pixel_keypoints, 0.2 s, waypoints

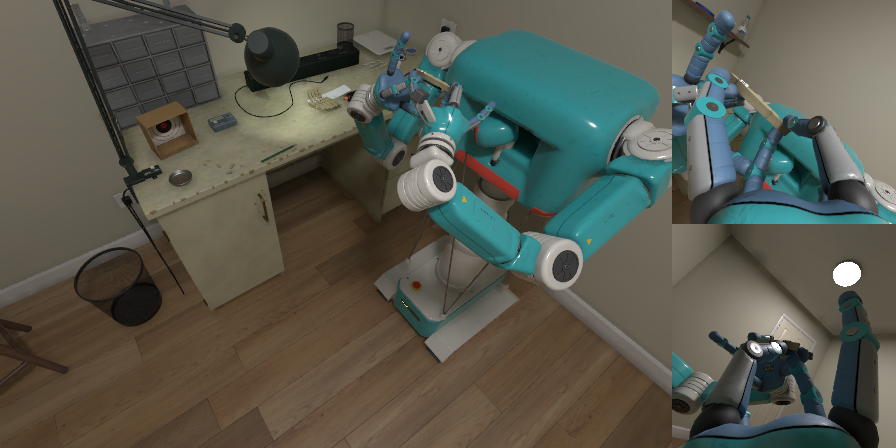R 156 -272 663, 41 8 -91, -82 47 -33, 0, tips 0 -5 121, 76 0 122, 0 9 124, -75 0 122. L 210 -240 645, 32 -85 42, 16 -38 -91, 4, tips 0 8 123, 75 0 122, 0 -10 122, -76 0 122. Camera 1540, 1 -64 -77

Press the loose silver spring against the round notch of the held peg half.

R553303507585280500579282504t500504498i500500500m500489494r500500500 L600375500616295504612306496t500482488i500500500m500523484r500500500
